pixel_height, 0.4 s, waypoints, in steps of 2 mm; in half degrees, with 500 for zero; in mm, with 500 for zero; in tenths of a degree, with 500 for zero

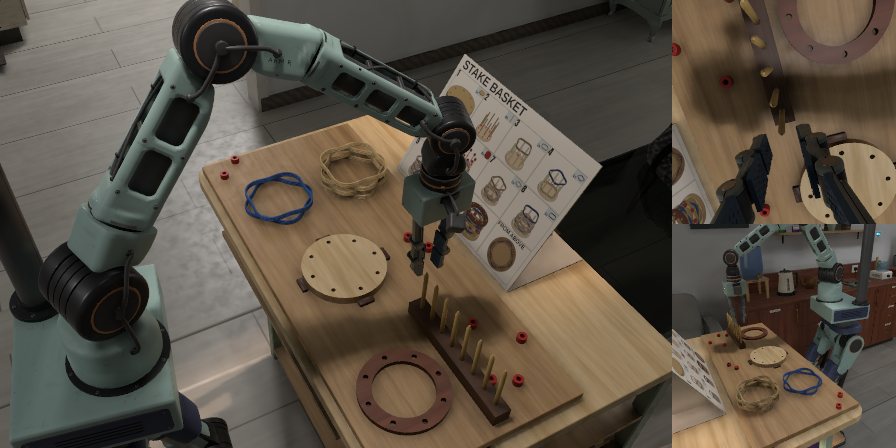R 159 869 799, -1 100 1, -89 0 -46, 28. Base. Camera 1874, 0 70 71, 100 0 0

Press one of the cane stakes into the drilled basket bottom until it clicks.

R426273483
